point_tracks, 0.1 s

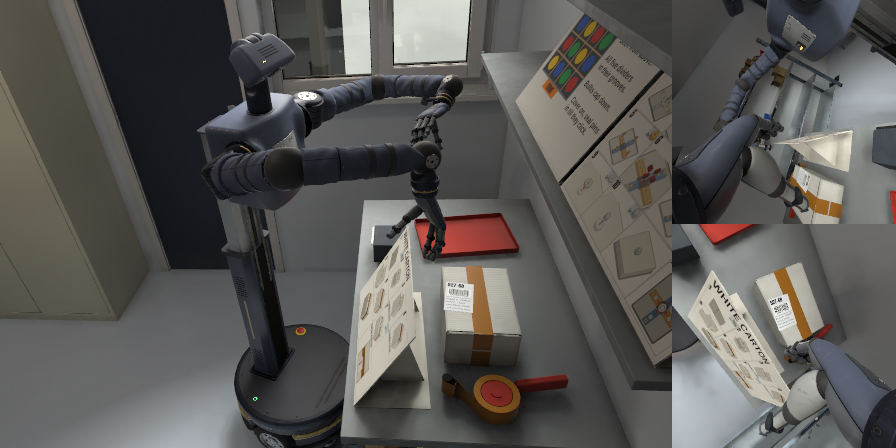R 180 48 1193, -51 83 22, 82 38 43, 96, tips 15 -12 123, 21 106 124, 4 107 126, -13 106 121, -28 103 103. L 287 -246 1539, 3 100 1, 81 -3 59, 96, tips 15 12 123, 22 -105 124, 4 -106 125, -12 -107 122, -28 -103 103. Base. Camera 1095, -8 -82 -57
0: (436.3, 201.2, 1.167)
1: (390.8, 233.9, 1.168)
2: (426.6, 251.3, 1.218)
3: (0.015, -0.012, 0.123)
4: (0.021, 0.106, 0.124)
5: (0.004, 0.107, 0.126)
6: (-0.013, 0.106, 0.121)
7: (-0.028, 0.103, 0.103)
10: (425.3, 106.1, 1.537)
11: (439.1, 145.5, 1.573)
12: (413.3, 143.3, 1.504)
13: (0.015, 0.012, 0.123)
14: (0.022, -0.105, 0.124)
15: (0.004, -0.106, 0.125)
16: (-0.012, -0.107, 0.122)
17: (-0.028, -0.103, 0.103)
base: (0.000, 0.000, 0.000)

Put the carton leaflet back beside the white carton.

0: (437.2, 201.7, 1.167)
1: (391.5, 234.2, 1.168)
2: (427.1, 251.7, 1.219)
5: (0.004, 0.106, 0.125)
6: (-0.013, 0.107, 0.121)
7: (-0.028, 0.104, 0.103)
10: (425.8, 106.3, 1.537)
11: (439.5, 145.8, 1.573)
12: (413.8, 143.5, 1.505)
14: (0.022, -0.105, 0.125)
17: (-0.028, -0.105, 0.102)
